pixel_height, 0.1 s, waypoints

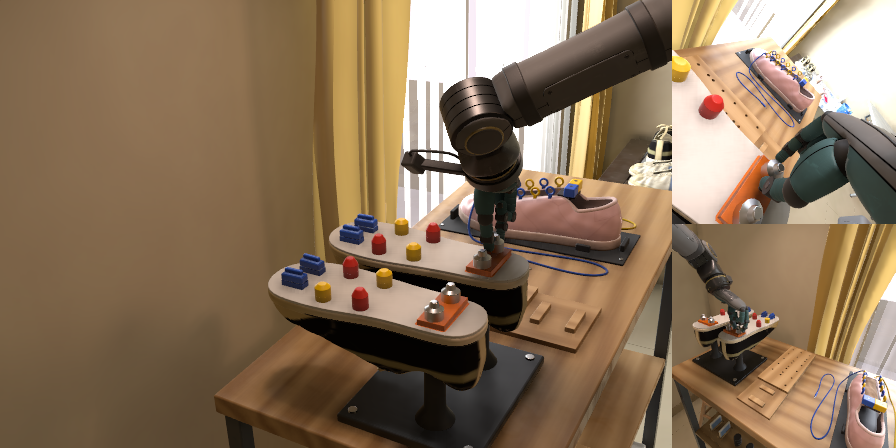R 172 430 864, 0 100 0, 52 0 86, 12, tips 14 22 104, 13 56 105, 5 37 53. Base. Camera 612, -2 42 91, 100 6 0

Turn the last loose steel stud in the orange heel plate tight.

R495237182500401500503t500498500i500503500m500500503 B500500500
